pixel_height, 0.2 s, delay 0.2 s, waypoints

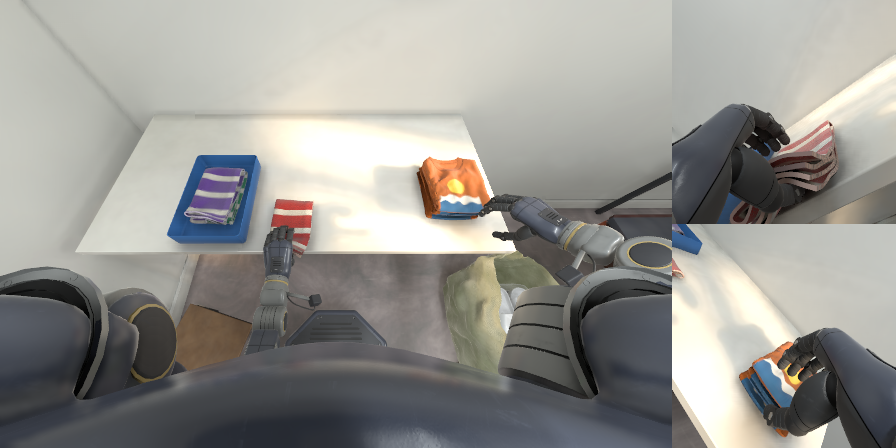R 386 490 263, -19 93 32, -46 -38 81, 45, tips 15 17 124, 21 77 126, 4 76 125, -12 76 122, -28 79 109. L -138 623 274, 0 68 73, 0 73 -68, 46, tips 15 -17 124, 21 -78 125, 4 -77 125, -12 -78 122, -27 -80 109. Base. Head 0 62. Camera 666, 0 88 47, 100 0 0

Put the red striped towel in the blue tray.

R491222175t500500500i500500500m500499500r500500500l500499500 L290240042498500500489t500494500i500504500m500505500r500505500l500504500 B501500500
